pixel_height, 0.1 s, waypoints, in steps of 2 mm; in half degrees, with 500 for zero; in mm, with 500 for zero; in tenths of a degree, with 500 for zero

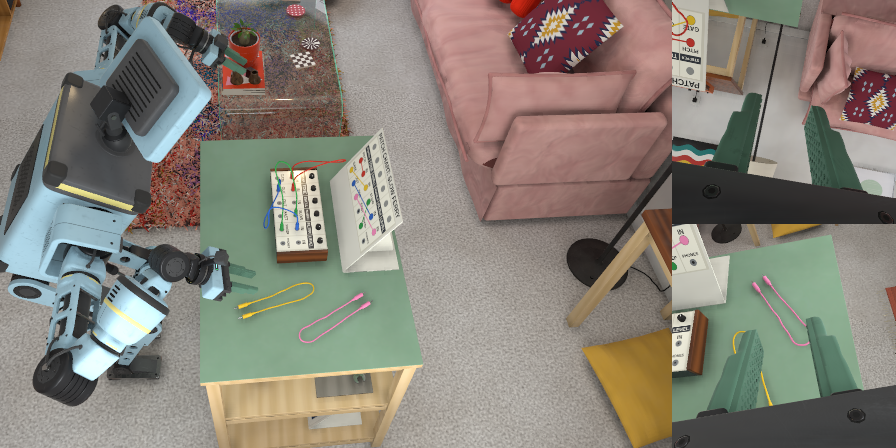R -92 1282 759, 80 58 16, 20 -1 -98, 34. L -177 1285 1514, 81 58 1, -2 1 100, 34. Base. Camera 2350, 7 81 59, 100 -8 0

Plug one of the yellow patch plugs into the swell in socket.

R250281534500500500500 L241065533500500500500 B495445502
